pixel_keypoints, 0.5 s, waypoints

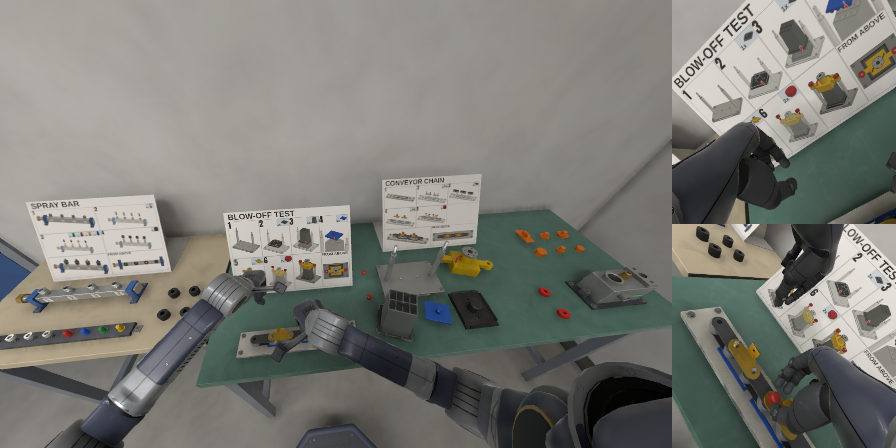R -87 306 655, -1 74 67, -51 -58 63, 18, tips 15 30 125, 24 64 125, 6 63 126, -10 40 63, -21 39 57. L -222 221 683, 0 74 67, 11 67 -74, 5, tips 15 -32 124, 15 -62 125, 6 -43 74, -10 -40 66, -21 -40 59. Base. Camera 735, 0 -74 -67

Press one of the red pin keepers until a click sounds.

R465625493470659503467650485t500511500i500491500m500489500r500499503l501499503 L417572500426614495427599505t500500500i500500500m500500500r500500499l500500500 B500500500
